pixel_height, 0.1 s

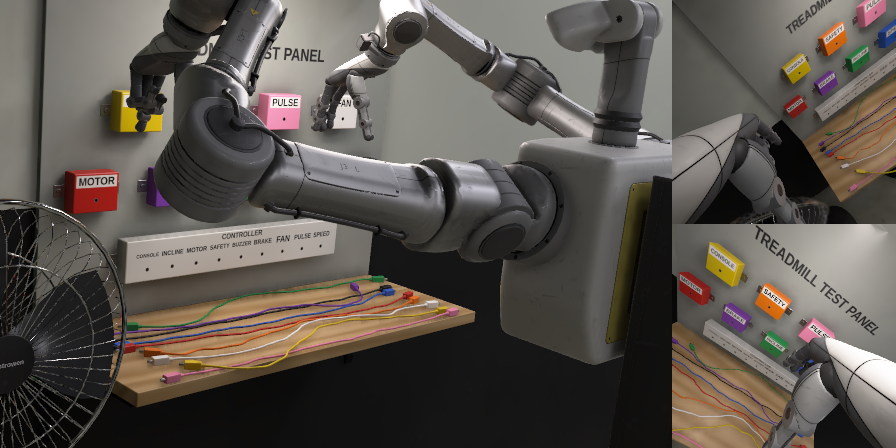R 30 197 1758, 0 100 0, -69 0 73, 104, tips 9 -10 133, 25 112 135, 7 113 135, -11 113 131. L -229 180 1377, 0 100 0, 69 0 -73, 74, tips 9 10 133, 16 -112 134, 7 -48 84, -11 -43 73. Base. Camera 588, 2 21 98, 100 -10 0

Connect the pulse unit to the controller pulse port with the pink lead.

R341128391500500500500 L163128408500500500500t500500500i500500501m500501496r500500499 B500500500
